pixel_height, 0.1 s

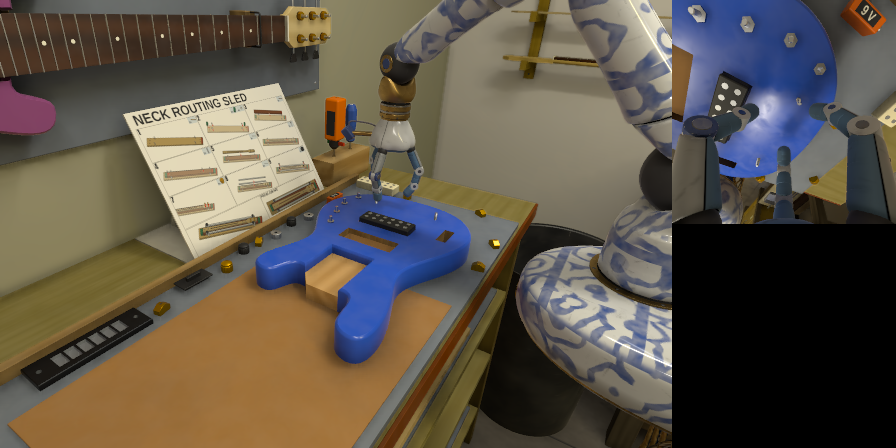R 119 359 875, -1 100 -2, 56 3 83, 65, tips 0 -40 147, 35 20 147, -36 20 147. Base. Camera 459, 1 45 89, 100 -3 0

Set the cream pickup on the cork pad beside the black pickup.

R384179099501500500501t500499500i500500500m500500500 B500500500
